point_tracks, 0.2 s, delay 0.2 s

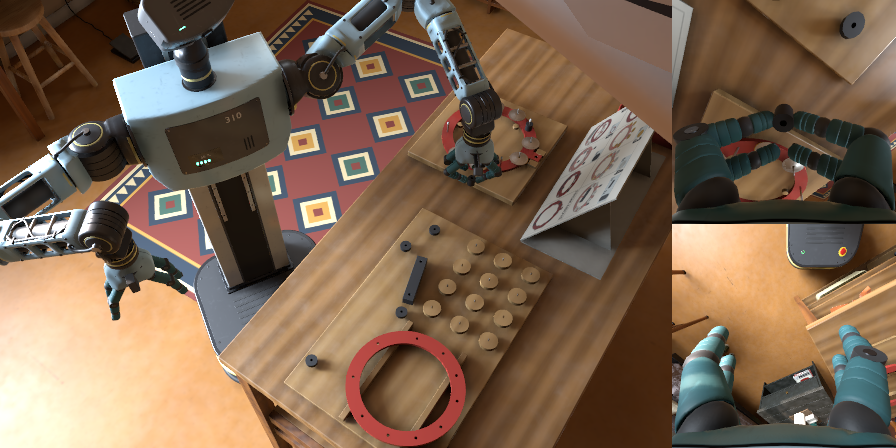R -362 134 1211, 7 58 81, 92 -36 17, 112, tips 19 -66 131, 19 66 131, -19 66 131, -19 -66 131. L 314 -107 1483, 7 59 80, -100 -1 9, 13, tips 19 14 109, 19 -15 109, -19 -11 108, -19 12 108. Base. Camera 1248, -7 -58 -81
0: (124.2, 259.4, 1.114)
1: (112.0, 306.0, 1.199)
2: (178.8, 280.0, 1.222)
3: (0.019, -0.066, 0.131)
4: (0.019, 0.066, 0.131)
5: (-0.019, 0.066, 0.131)
6: (-0.019, -0.066, 0.131)
10: (474.5, 141.5, 1.387)
11: (462.0, 177.2, 1.485)
12: (476.3, 177.2, 1.482)
13: (0.019, 0.014, 0.109)
14: (0.019, -0.015, 0.109)
15: (-0.019, -0.011, 0.108)
16: (-0.019, 0.012, 0.108)
base: (0.000, 0.000, 0.000)

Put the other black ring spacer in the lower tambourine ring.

0: (124.3, 259.4, 1.114)
1: (112.0, 306.0, 1.199)
2: (178.8, 280.0, 1.223)
10: (503.7, 114.5, 1.438)
11: (490.8, 150.8, 1.535)
12: (502.9, 149.4, 1.535)
13: (0.019, 0.013, 0.109)
14: (0.019, -0.013, 0.108)
15: (-0.019, -0.012, 0.108)
